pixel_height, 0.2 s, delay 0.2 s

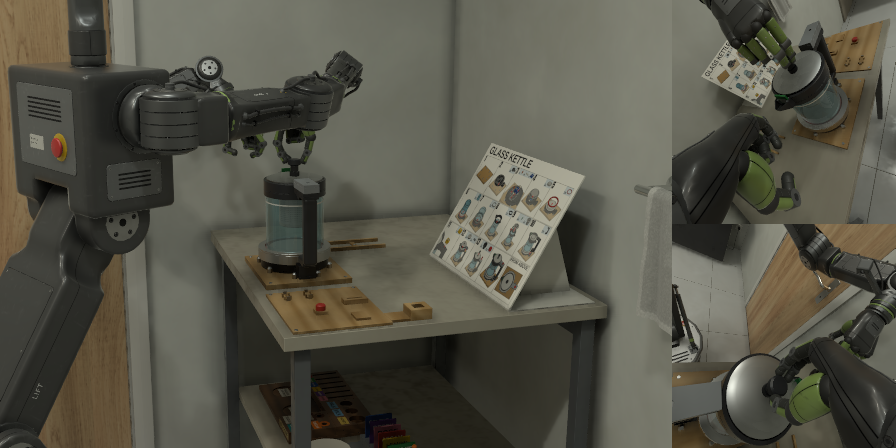R -89 373 2111, -1 100 0, -95 -1 32, 24, tips 15 28 124, 24 68 125, 6 67 125, -10 41 65, -21 39 59. L -217 403 2265, -2 100 0, -91 -2 42, 20, tips 17 -23 106, 17 -72 107, 6 -44 74, -10 -40 66, -21 -39 60. Base. Camera 623, 0 24 97, 100 0 0

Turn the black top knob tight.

R294158248500535500482t502525492i498484495m500487495r500500496l500500496 L243158220500500500501t500500500i500500501m500500500r500500500l500500500 B500500500
